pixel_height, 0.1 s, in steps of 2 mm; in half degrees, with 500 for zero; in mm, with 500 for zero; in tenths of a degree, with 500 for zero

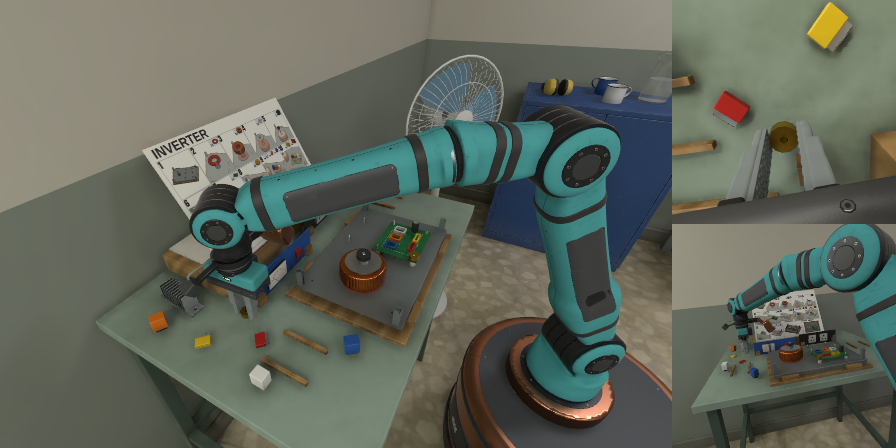R -185 521 443, 0 100 0, -91 0 42, 23. Base. Camera 1385, -1 58 82, 100 1 0

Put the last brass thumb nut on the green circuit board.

R261292450500465500492 B500500500
